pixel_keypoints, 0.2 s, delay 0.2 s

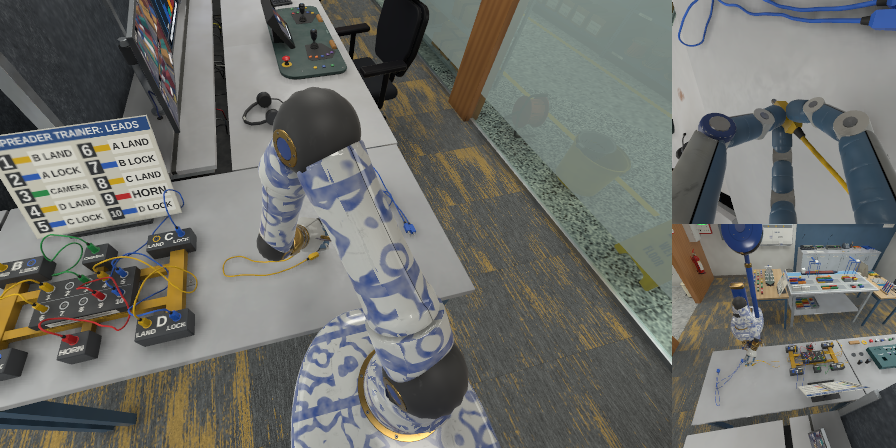R -35 19 850, 35 -7 94, -54 80 26, 6, tips 0 -7 145, 12 4 146, -12 5 145. Base. Camera 1585, 0 -58 -81

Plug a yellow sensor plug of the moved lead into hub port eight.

R460511465481501472476506471t500504498i483496491m517496491 B500500500
